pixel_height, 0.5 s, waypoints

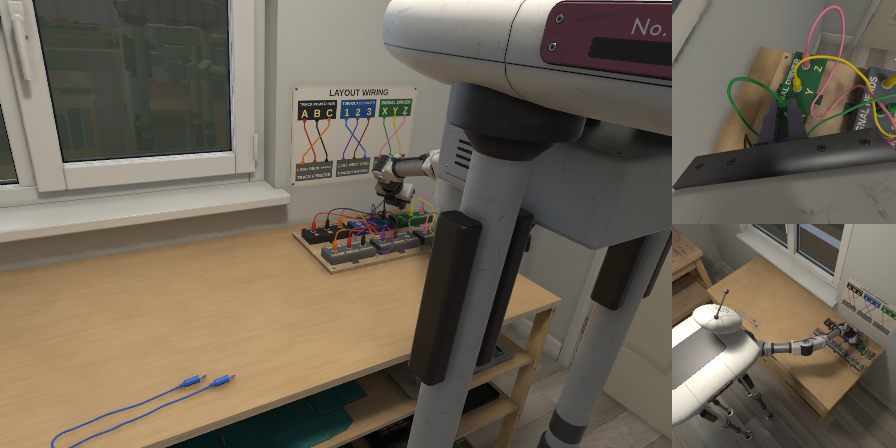R 248 530 1358, 36 70 62, 86 1 -51, 11. Base. Camera 616, 3 41 91, 100 -7 0

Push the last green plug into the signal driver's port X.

R399206074500500499489 B500500500
